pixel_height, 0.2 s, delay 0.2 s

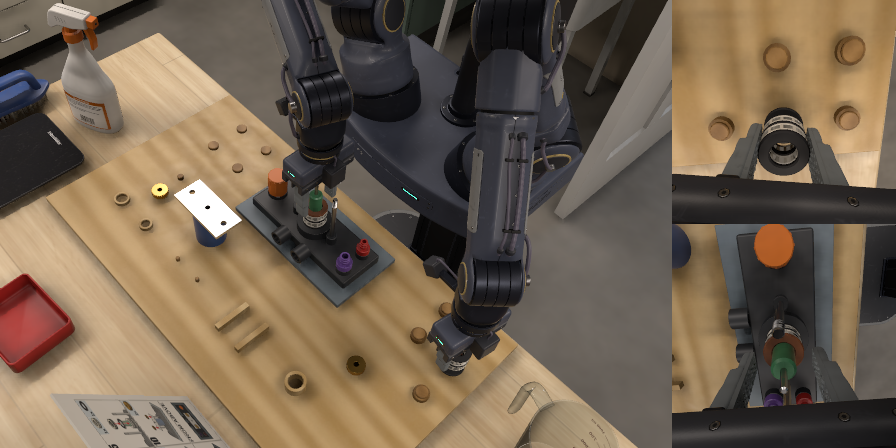R 26 889 698, 0 100 0, 73 0 69, 53. L 247 954 455, 0 100 0, 84 0 55, 41. Base. Camera 1014, 5 81 59, 100 -6 0

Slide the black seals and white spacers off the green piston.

R315203110500500500500 L453358044500500500490 B500500500
